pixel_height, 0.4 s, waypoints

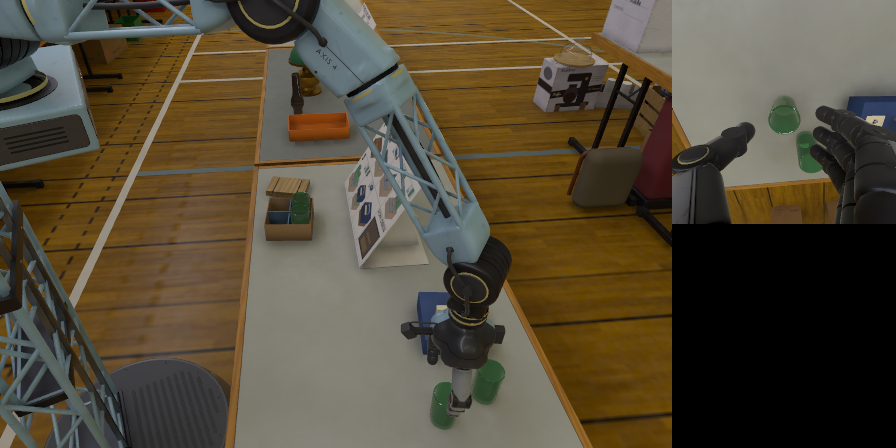R 202 762 503, 0 100 0, 9 0 100, 79, tips 0 -52 176, 30 50 178, 0 50 178, -30 50 178. Base. Camera 893, -1 62 79, 100 1 0

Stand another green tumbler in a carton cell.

R449388102500500500482t500511500i500489500m500490500r500489500 B500500500
